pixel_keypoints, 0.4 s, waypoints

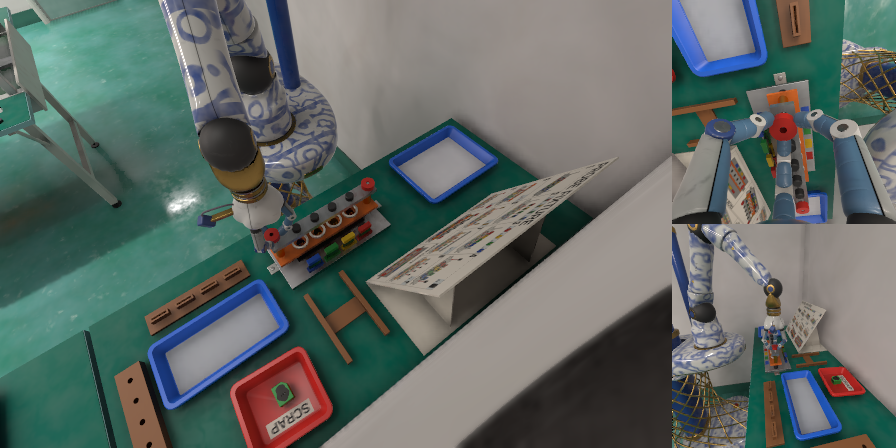R -133 21 635, 5 52 85, 10 -85 51, 25, tips 0 -21 146, 18 11 146, -17 10 146. Base. Camera 678, -5 -53 -85

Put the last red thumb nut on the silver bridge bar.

R420467514435526518437507506t500509496i489492494m511493494
